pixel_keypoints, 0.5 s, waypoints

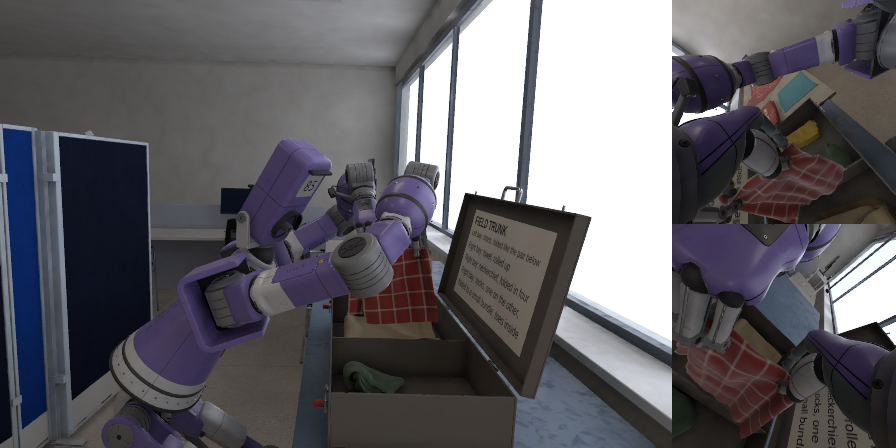R 205 75 1133, 15 98 13, -2 -13 99, 0, tips 16 42 122, 21 57 125, 4 57 125, -13 52 121. L 78 73 1130, 14 98 12, -2 -12 99, 1, tips 15 -42 122, 21 -58 124, 4 -59 124, -13 -56 122. Base. Camera 543, 3 -99 -12

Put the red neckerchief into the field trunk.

R573473501t501508497i499492497m500498499r500500500 L523472501529540497530543504t501492497i499505498m500502499r500500500 B501458501
